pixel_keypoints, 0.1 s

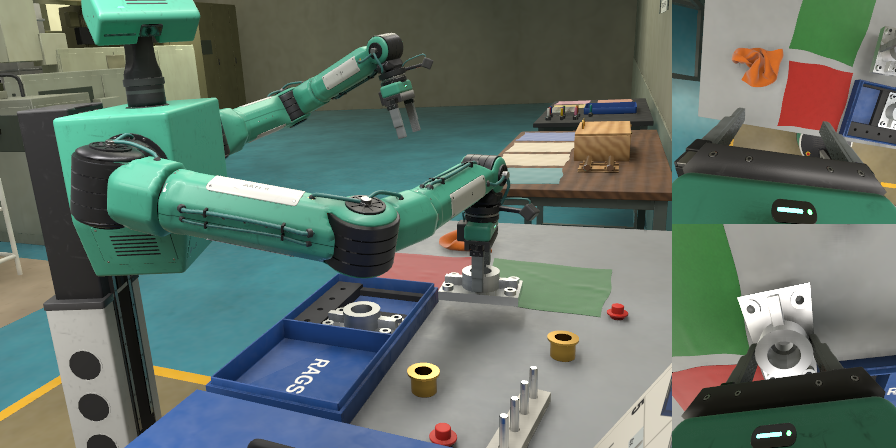R 285 106 1170, 6 96 27, -38 27 -88, 72. L 184 -238 1508, 30 94 16, -40 28 -87, 110. Base. Camera 526, -7 -96 -27

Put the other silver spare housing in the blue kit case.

R635474500638553493631573506 L558290500
